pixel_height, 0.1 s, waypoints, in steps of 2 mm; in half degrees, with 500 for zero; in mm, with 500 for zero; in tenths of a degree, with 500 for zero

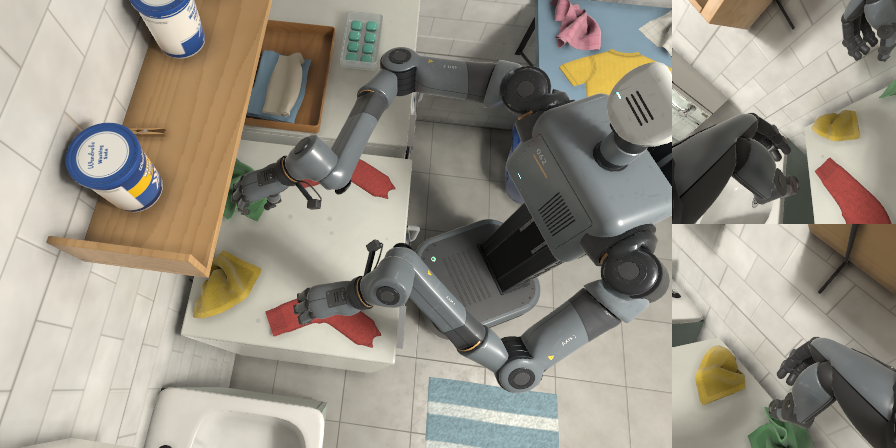R -186 998 397, -21 98 -5, -96 -21 -16, 32, tips 17 23 124, 26 71 125, 6 71 124, -15 71 121. L -42 1001 170, -21 98 -4, 96 22 17, 32, tips 17 -23 123, 26 -71 124, 6 -71 124, -15 -72 121. Base. Camera 2095, 0 94 33, 100 0 0

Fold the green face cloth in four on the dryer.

R251198531498527494499t500500500i500500500r500500500 L317303547500500501499t500500500i500500500r500500500 B500500500
